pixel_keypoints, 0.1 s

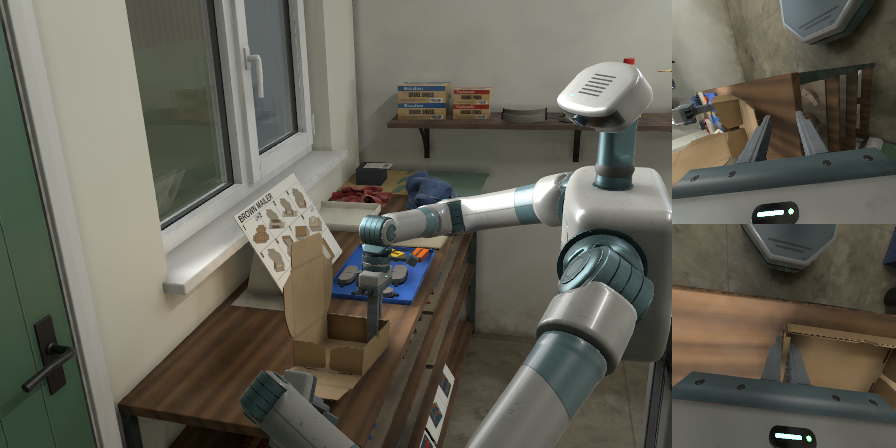R 90 271 1576, -3 99 15, -34 13 -93, 9. L -32 377 1244, 28 41 87, -18 91 -37, 45. Base. Camera 821, -6 -94 -34

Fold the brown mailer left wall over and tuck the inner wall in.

R536598492537666497535671502 L465766513483807512489756512 B500500500
